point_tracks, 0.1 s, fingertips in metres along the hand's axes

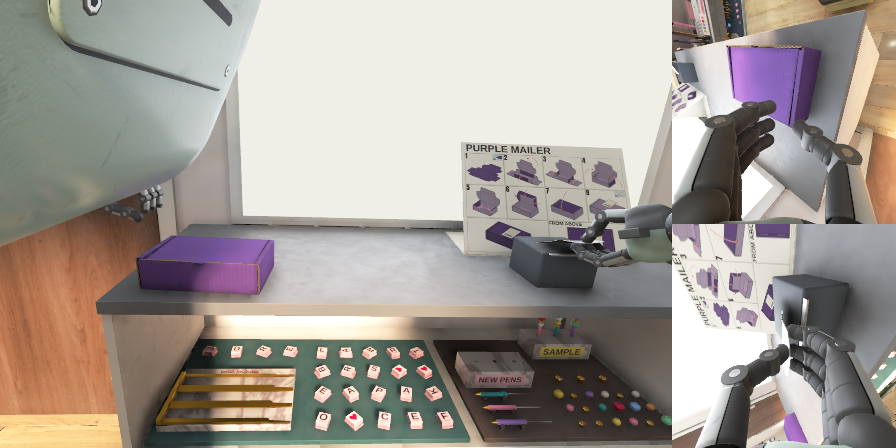R 468 29 663, -23 14 96, 6 99 -13, 0, tips 0 -2 142, 23 12 147, 0 11 144, -23 11 147. L -379 -30 701, 61 77 20, -79 58 19, 19, tips 0 19 145, 23 -18 147, 0 -18 146, -23 -18 147. Base. Camera 1029, 4 -96 -28
0: (659.7, 231.1, 0.548)
1: (587.5, 233.4, 0.665)
2: (589.2, 244.2, 0.662)
3 thumb: (0.000, -0.002, 0.142)
4 index: (0.023, 0.012, 0.147)
5 middle: (0.000, 0.011, 0.144)
6 ring: (-0.023, 0.011, 0.147)
10: (95.3, 158.4, 0.677)
11: (134.1, 213.6, 0.705)
12: (148.0, 201.7, 0.698)
13 thumb: (0.000, 0.019, 0.145)
14 index: (0.023, -0.018, 0.147)
15 middle: (0.000, -0.018, 0.146)
16 ring: (-0.023, -0.018, 0.147)
base: (0.000, 0.000, 0.000)

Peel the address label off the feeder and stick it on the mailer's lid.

0: (636.7, 215.1, 0.544)
1: (568.7, 222.9, 0.661)
2: (570.5, 233.6, 0.658)
3 thumb: (0.000, 0.012, 0.134)
4 index: (0.023, 0.011, 0.147)
5 middle: (0.000, -0.006, 0.136)
10: (95.2, 158.5, 0.677)
11: (134.0, 213.6, 0.705)
12: (148.0, 201.7, 0.698)
16 ring: (-0.023, -0.018, 0.146)
